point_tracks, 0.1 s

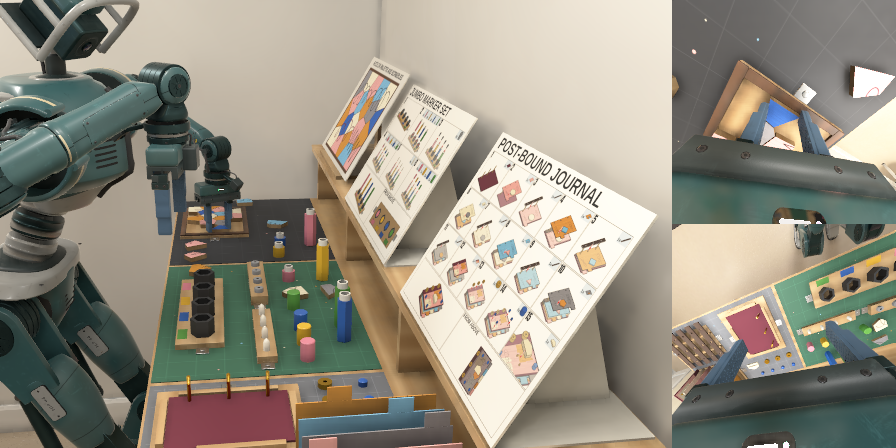R -261 -14 1177, -1 95 31, -1 -31 95, 110. L -311 5 1953, -2 95 32, -85 15 -50, 42. Base. Camera 652, 2 -95 -31
0: (167.2, 140.3, 1.140)
1: (163.4, 227.2, 1.115)
2: (179.5, 202.7, 1.239)
10: (216.2, 181.2, 1.915)
11: (206.5, 226.7, 1.938)
12: (228.4, 223.2, 1.969)
base: (0.000, 0.000, 0.000)

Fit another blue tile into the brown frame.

0: (167.0, 140.2, 1.140)
1: (163.2, 227.0, 1.116)
2: (179.4, 202.6, 1.239)
10: (216.2, 181.2, 1.915)
11: (203.9, 227.1, 1.934)
12: (231.0, 222.7, 1.973)
